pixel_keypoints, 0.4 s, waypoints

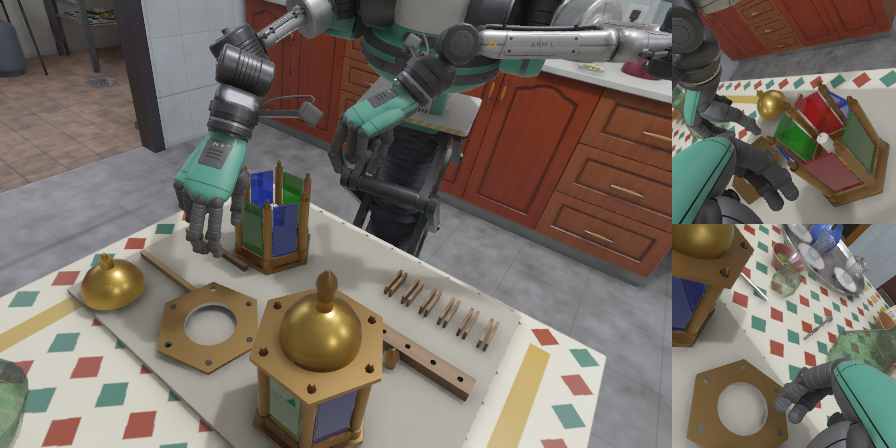R -161 12 577, -12 76 64, -29 59 -75, 54, tips 15 13 124, 24 82 125, 6 81 125, -10 40 66, -21 39 59. L 36 -92 646, -12 80 59, 97 -5 26, 30, tips 15 -24 124, 24 -69 125, 6 -70 125, -10 -40 66, -21 -39 59. Base. Camera 515, 10 -80 -60

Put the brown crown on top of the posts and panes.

R392501560403565549378612561t500500500m500499500r500500500l500500500 L541309509541418507514417513t500499500i500500500m500500500r500500500l500500500 B500500500
